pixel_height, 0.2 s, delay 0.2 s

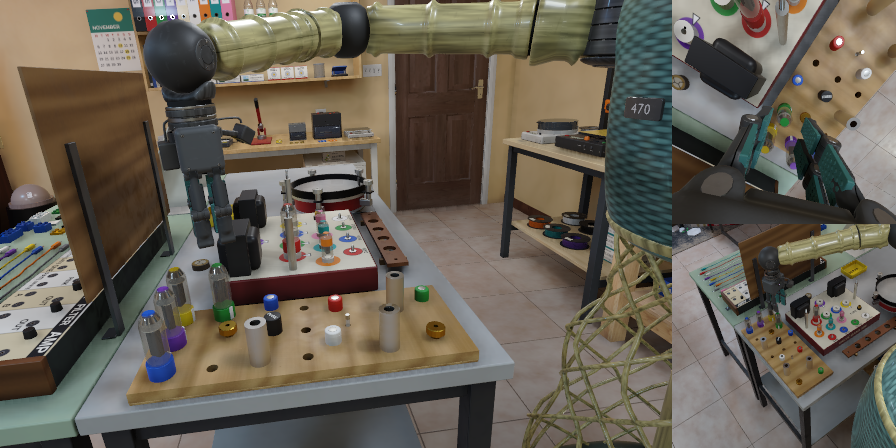R -191 195 568, 1 100 1, 40 1 -92, 40. Base. Camera 361, -2 33 94, 100 6 0

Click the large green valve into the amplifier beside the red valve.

R212245139499500501500 B500500500
